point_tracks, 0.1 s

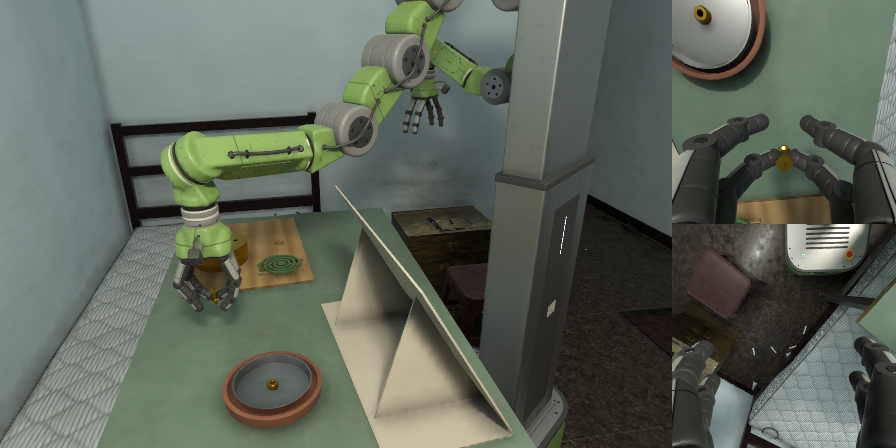R 290 -324 1576, 4 92 38, -70 30 -65, 126, tips 18 -74 147, 18 74 147, -18 74 147, -18 -74 147. L -219 133 852, 3 92 39, -100 5 -4, 28, tips 18 22 146, 18 -22 147, -18 -10 145, -18 11 145. Base. Camera 554, -3 -92 -39
0: (424.1, 87.3, 1.530)
1: (435.3, 121.3, 1.623)
2: (409.4, 128.5, 1.529)
3: (0.018, -0.074, 0.147)
4: (0.018, 0.074, 0.147)
5: (-0.018, 0.074, 0.147)
6: (-0.018, -0.074, 0.147)
10: (203.1, 236.3, 0.805)
11: (198.8, 298.1, 0.851)
12: (225.7, 296.6, 0.853)
13: (0.018, 0.022, 0.146)
14: (0.018, -0.022, 0.147)
15: (-0.018, -0.010, 0.145)
16: (-0.018, 0.011, 0.145)
base: (0.000, 0.000, 0.000)

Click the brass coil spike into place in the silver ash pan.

0: (424.1, 87.3, 1.530)
1: (435.3, 121.3, 1.623)
2: (409.5, 128.5, 1.529)
10: (213.6, 245.3, 0.766)
11: (208.4, 310.6, 0.809)
12: (237.2, 307.9, 0.814)
15: (-0.018, -0.002, 0.142)
16: (-0.018, 0.002, 0.142)
